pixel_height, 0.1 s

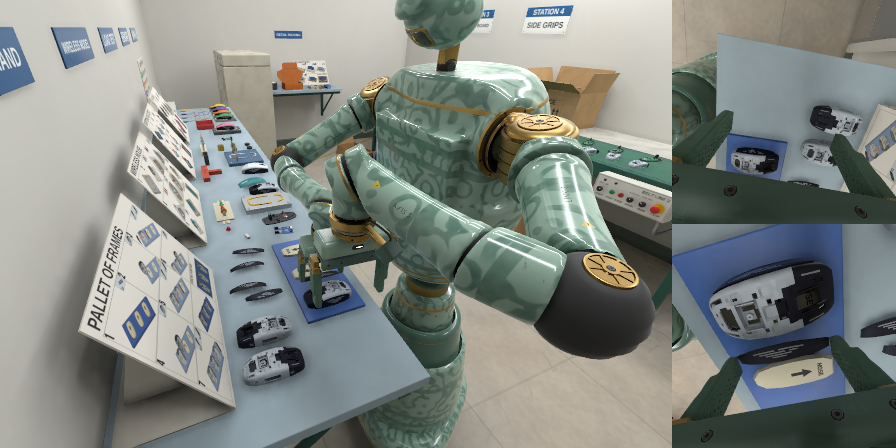R -26 530 662, -8 98 19, -92 -1 -39, 94. L 30 383 428, 0 100 0, -94 0 -35, 103. Base. Camera 583, 1 51 86, 100 -2 0

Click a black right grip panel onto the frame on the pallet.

R321272050503501501496 L348290200500500500500 B500500500
